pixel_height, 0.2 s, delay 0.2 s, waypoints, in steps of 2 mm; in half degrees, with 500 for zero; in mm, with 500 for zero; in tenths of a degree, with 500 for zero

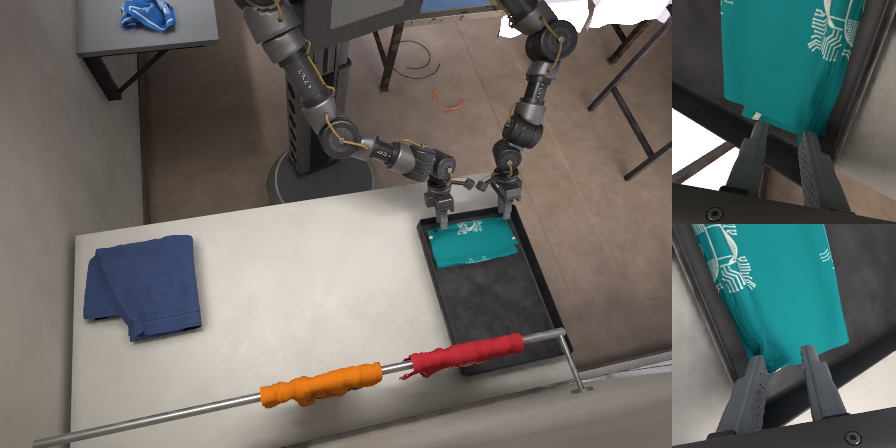R 410 1213 549, 25 85 -47, 8 -50 -86, 29. L 614 1214 590, 25 84 -47, -9 51 86, 26. Base. Camera 2089, 6 91 40, 100 -7 0

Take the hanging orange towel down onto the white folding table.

R441211457500500500500 L504201457500500500505 B500500500
